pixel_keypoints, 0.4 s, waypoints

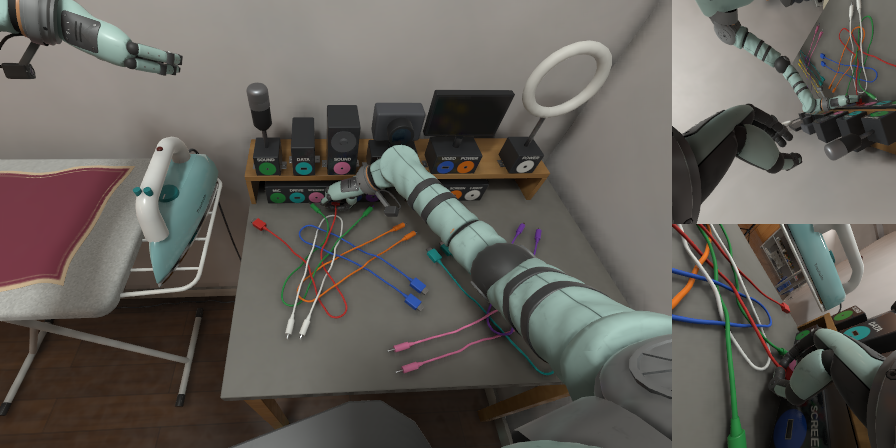R -4 -38 781, -20 43 88, -98 -9 -18, 0, tips 17 31 90, 16 45 92, 6 38 53. L -245 -233 458, 43 -23 87, -85 -44 31, 20, tips 13 -23 105, 18 -55 105, 4 -56 105. Base. Head -19 46. Camera 606, 3 -61 -79

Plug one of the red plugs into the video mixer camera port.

R509436499501477499493476499t499505498i501494497m500500500 L232221498319249500340262497t500500500i500500500
